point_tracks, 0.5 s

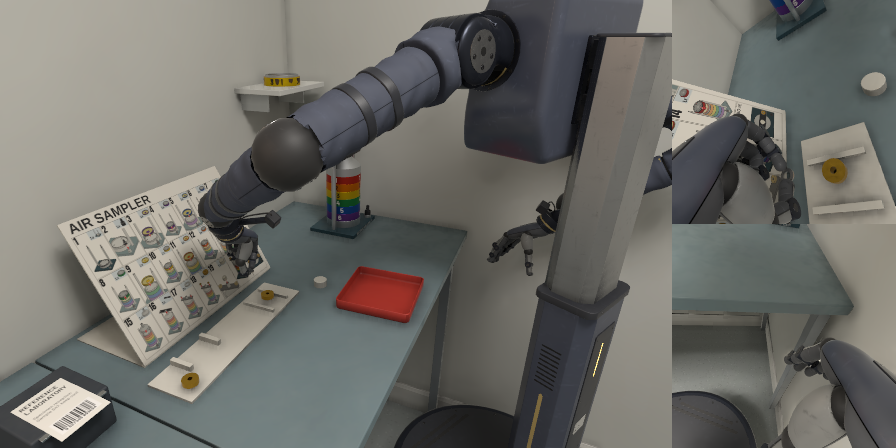R 480 112 1210, -25 96 11, -59 -24 77, 96, tips 15 -12 123, 21 106 124, 4 106 125, -13 107 122, -28 104 102. L -198 111 1002, 1 92 38, -9 38 -92, 3, tips 18 -33 107, 18 -58 108, 7 -44 67, -10 -41 60, -21 -41 54. Camera 572, -1 -92 -40
0: (521.7, 221.7, 1.196)
1: (528.4, 270.4, 1.165)
2: (490.8, 257.3, 1.254)
3: (0.015, -0.012, 0.123)
4: (0.021, 0.106, 0.124)
5: (0.004, 0.106, 0.125)
6: (-0.013, 0.107, 0.122)
7: (-0.028, 0.104, 0.102)
10: (243.7, 223.1, 0.956)
11: (246.9, 274.1, 0.991)
12: (249.6, 269.2, 1.012)
13: (0.018, -0.033, 0.107)
14: (0.018, -0.058, 0.108)
15: (0.007, -0.044, 0.067)
16: (-0.010, -0.041, 0.060)
17: (-0.021, -0.041, 0.054)

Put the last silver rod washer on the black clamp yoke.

0: (521.8, 221.6, 1.196)
1: (528.5, 270.3, 1.165)
2: (490.9, 257.2, 1.254)
10: (265.4, 187.0, 1.041)
11: (268.0, 234.7, 1.079)
12: (269.5, 231.4, 1.097)
13: (0.018, -0.035, 0.106)
14: (0.019, -0.053, 0.106)
16: (-0.010, -0.042, 0.060)
17: (-0.021, -0.040, 0.054)
